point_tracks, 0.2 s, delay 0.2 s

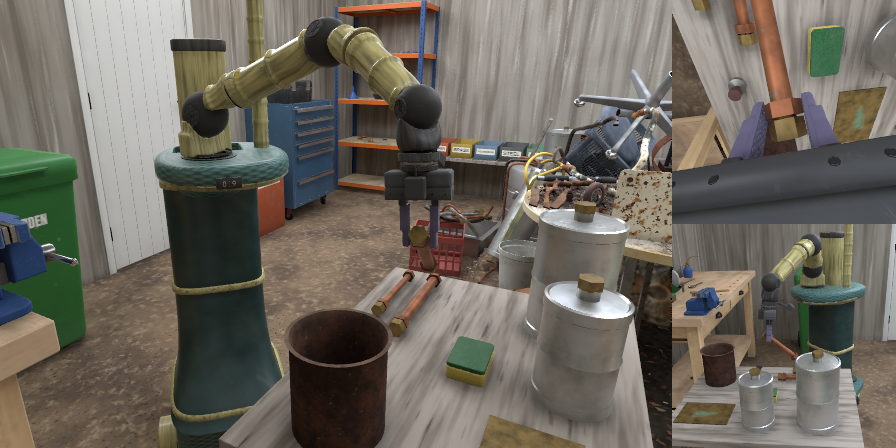R 147 27 800, 5 98 21, 94 2 -34, 36. Camera 500, 0 -95 -31
0: (418.0, 169.7, 0.776)
1: (403.0, 237.9, 0.810)
2: (435.3, 239.0, 0.790)

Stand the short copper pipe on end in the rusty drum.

0: (403.3, 147.7, 0.739)
1: (395.4, 221.7, 0.733)
2: (408.2, 221.8, 0.727)
